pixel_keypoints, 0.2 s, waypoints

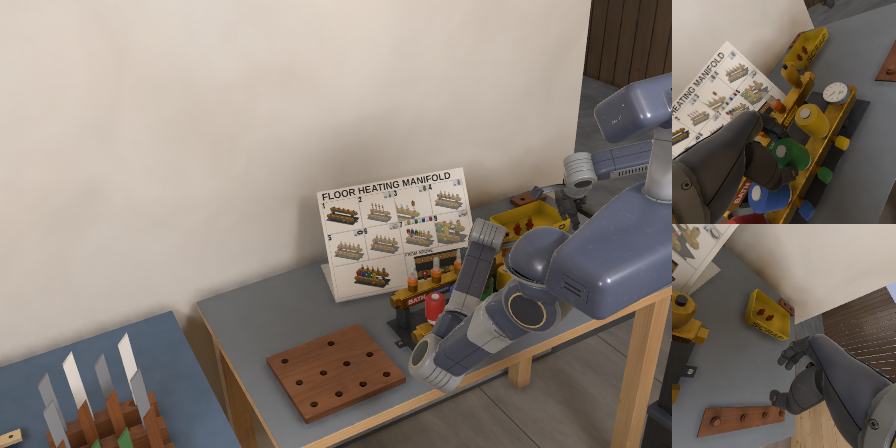R 607 -10 1810, 34 80 50, -7 -50 86, 40, tips 15 19 124, 24 74 125, 6 74 125, -10 40 66, -21 39 59. L 358 140 1705, 7 84 53, -5 54 -84, 38, tips 15 -20 124, 23 -74 125, 6 -73 125, -10 -43 56, -22 -42 51. Base. Camera 1129, -7 -86 -51

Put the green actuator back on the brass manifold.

R724436500737503498727484502t500499500m500500500r500500499l501500498 L647525504647595505644579499t504462487i498520495m500518494r500500500l501501500 B500500500
